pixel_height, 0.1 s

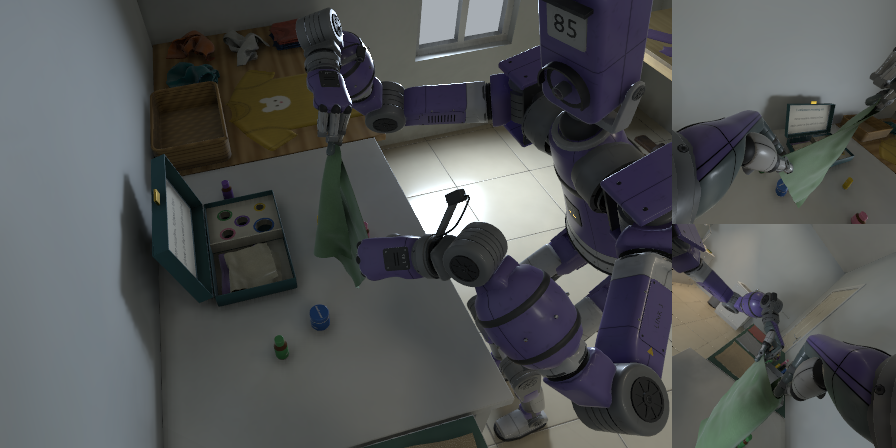R -29 567 730, -9 91 -41, 25 -37 -89, 0, tips 7 50 121, 19 38 121, 6 46 62, -11 43 56. L 30 657 568, -15 72 67, 98 4 17, 0, tips 15 -43 126, 16 -55 126, 6 -45 63, -10 -43 56. Base. Camera 971, -3 72 69, 100 5 0

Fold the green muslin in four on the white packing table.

R335154389500502504500t510508498i501496498m500499501r500500500 L370249322486502499500t501480493i503518493m500500500r500500500 B500500500
